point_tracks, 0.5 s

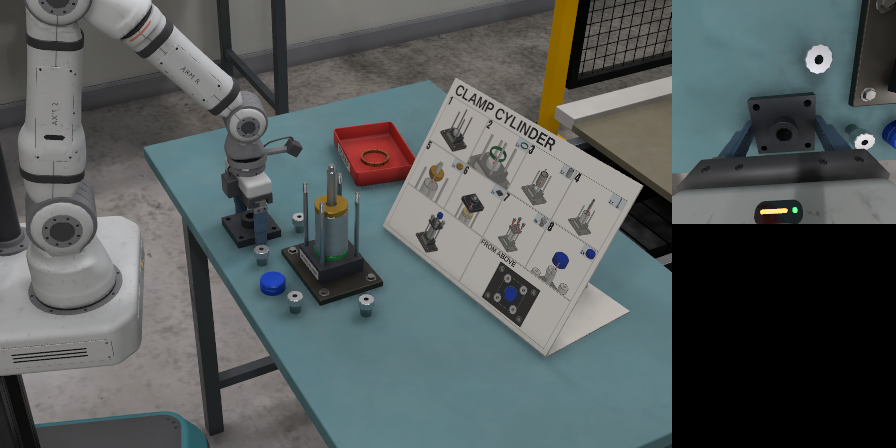R -156 0 1743, 0 81 58, 45 52 -73, 84. Camera 1027, 0 -81 -58
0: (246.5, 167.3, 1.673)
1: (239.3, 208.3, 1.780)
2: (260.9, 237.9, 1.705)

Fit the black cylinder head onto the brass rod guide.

0: (245.8, 149.9, 1.651)
1: (240.0, 194.4, 1.754)
2: (258.8, 219.6, 1.689)
